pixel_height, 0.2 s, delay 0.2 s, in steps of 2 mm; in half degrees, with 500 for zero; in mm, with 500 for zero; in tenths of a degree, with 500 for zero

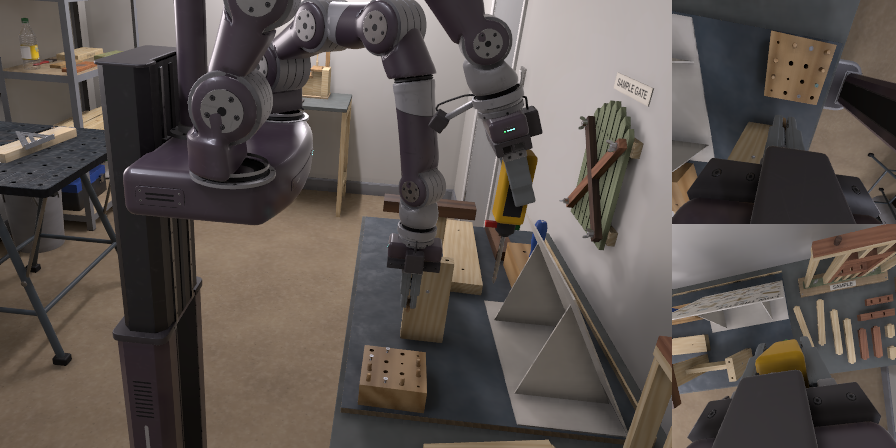R 289 282 796, 38 92 -3, -10 1 -100, 46. L 169 559 927, 0 100 -1, -99 0 13, 6. Base. Camera 1572, 2 41 91, 100 -6 0

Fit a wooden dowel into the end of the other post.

R519188645500500500490 L437248544501500500494
